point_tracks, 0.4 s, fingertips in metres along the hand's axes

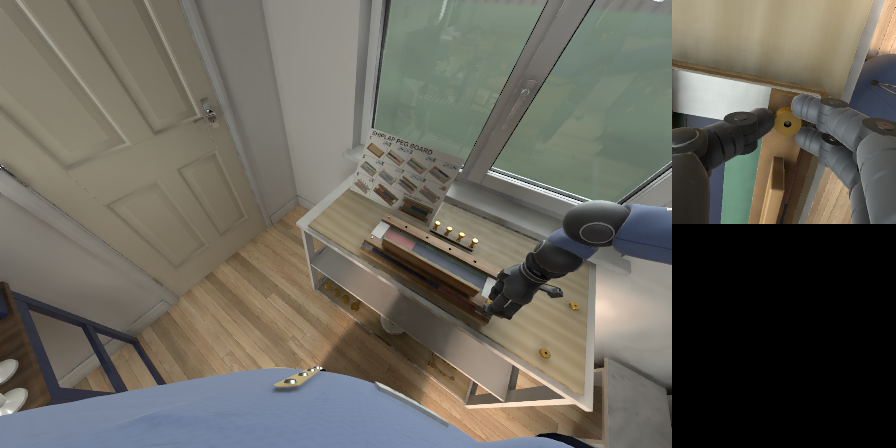R 486 240 692, 0 65 76, -50 66 -56, 16, tips 0 -20 176, 15 15 177, -15 22 178. Base. Camera 1516, -1 -65 -76
0: (516.2, 283.5, 0.601)
1: (492.9, 295.8, 0.702)
2: (491.7, 305.7, 0.682)
3 thumb: (0.000, -0.020, 0.176)
4 index: (0.015, 0.015, 0.177)
5 middle: (-0.015, 0.022, 0.178)
base: (0.000, 0.000, 0.000)

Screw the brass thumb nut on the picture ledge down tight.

0: (514.3, 282.6, 0.601)
1: (488.8, 296.7, 0.699)
2: (492.6, 303.1, 0.686)
3 thumb: (0.000, -0.002, 0.169)
4 index: (0.015, 0.002, 0.172)
5 middle: (-0.015, 0.007, 0.173)
